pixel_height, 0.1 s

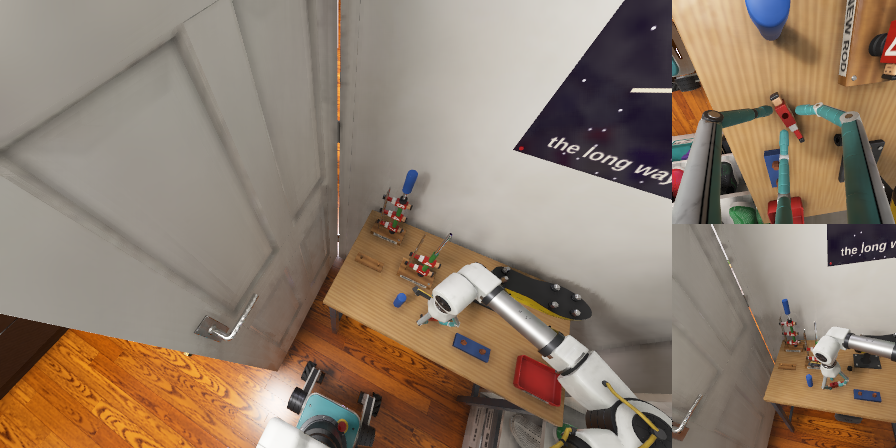R 324 951 196, 13 99 2, 89 -13 44, 40, tips 0 -26 199, 23 13 200, -23 13 199. Base. Camera 985, 0 86 51, 100 1 0

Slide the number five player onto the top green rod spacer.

R431317020500500500501i500500500m500500500
